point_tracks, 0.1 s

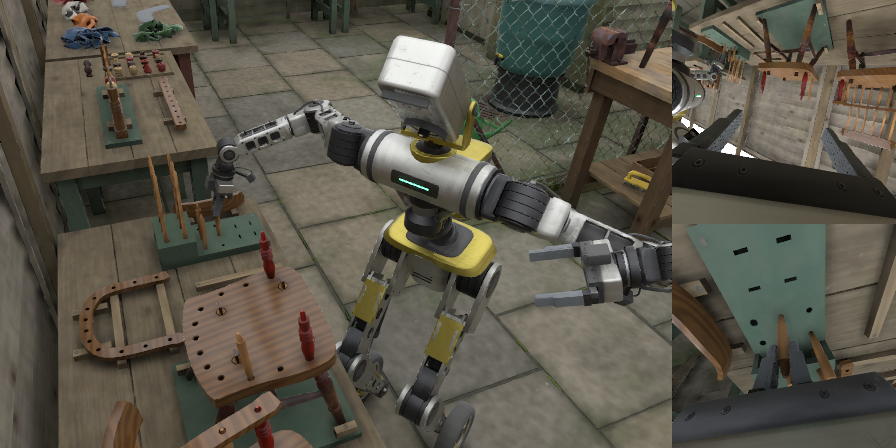R -374 -43 1698, -27 84 48, 39 55 -74, 15. L 352 91 945, -93 14 34, -21 56 -80, 110. Base. Camera 1089, 3 -81 -58
0: (221.7, 175.6, 1.641)
1: (213.7, 206.4, 1.711)
2: (216.2, 212.3, 1.685)
10: (614.5, 267.9, 0.904)
11: (541.6, 301.1, 0.894)
12: (535.0, 252.9, 0.997)
base: (0.000, 0.000, 0.000)

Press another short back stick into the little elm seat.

0: (221.4, 173.5, 1.637)
1: (214.0, 205.8, 1.702)
2: (215.4, 209.2, 1.687)
10: (614.5, 267.9, 0.904)
11: (541.6, 301.1, 0.894)
12: (534.9, 252.9, 0.997)
